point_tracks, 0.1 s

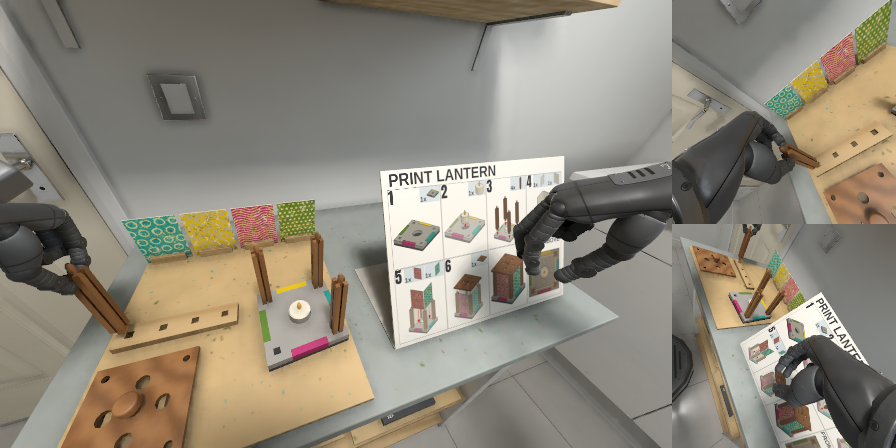R 262 53 274, -4 81 58, -82 -36 45, 14, tips 15 32 125, 24 61 126, 6 61 125, -10 40 66, -22 39 60. L -338 69 287, -4 81 58, 28 57 -77, 3, tips 15 -35 124, 16 -61 125, 7 -44 64, -10 -41 57, -22 -41 51. Base. Head -10 21. Camera 397, 4 -81 -58
0: (627.9, 173.8, 0.205)
1: (567.1, 272.5, 0.266)
2: (532.4, 260.0, 0.282)
3: (0.015, 0.032, 0.125)
4: (0.024, 0.061, 0.126)
5: (0.006, 0.061, 0.125)
6: (-0.010, 0.040, 0.066)
7: (-0.022, 0.039, 0.060)
10: (-7.8, 193.6, 0.217)
11: (65.4, 284.0, 0.278)
12: (76.6, 270.6, 0.296)
13: (0.015, -0.035, 0.124)
14: (0.016, -0.061, 0.125)
15: (0.007, -0.044, 0.064)
16: (-0.010, -0.041, 0.057)
17: (-0.022, -0.041, 0.051)
base: (0.000, 0.000, 0.000)
head: (-0.182, 0.370)

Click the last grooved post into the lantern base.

0: (627.8, 173.8, 0.205)
1: (566.9, 272.4, 0.267)
2: (532.6, 260.1, 0.282)
3: (0.015, 0.033, 0.124)
4: (0.023, 0.062, 0.125)
5: (0.006, 0.062, 0.125)
6: (-0.009, 0.040, 0.066)
7: (-0.021, 0.038, 0.060)
10: (0.5, 193.5, 0.217)
11: (73.0, 283.4, 0.278)
12: (82.5, 271.7, 0.294)
13: (0.019, -0.066, 0.109)
14: (0.022, -0.030, 0.110)
15: (0.007, -0.045, 0.063)
16: (-0.010, -0.042, 0.056)
17: (-0.021, -0.041, 0.051)
